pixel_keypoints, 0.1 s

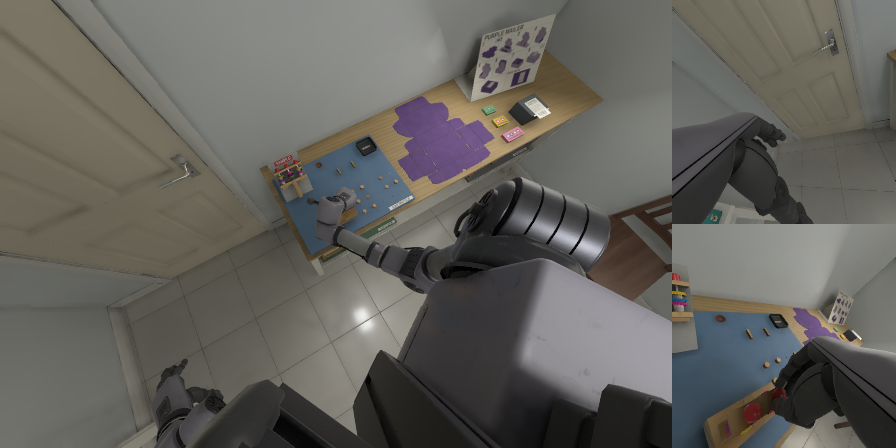R 19 -76 950, -1 31 95, 49 -82 28, 10, tips 13 34 124, 22 60 125, 5 58 125, -12 43 56, -28 40 51. L -346 392 603, 0 32 95, 86 49 -16, 96, tips 15 12 123, 26 -105 124, 5 -106 125, -16 -106 122, -40 -102 103. Base. Camera 1861, 0 -32 -95

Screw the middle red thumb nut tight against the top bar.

R505449501502471503506467498t504512496i500494498m500494497r500500500l500499501 L330757500380751500345711500 B500500500
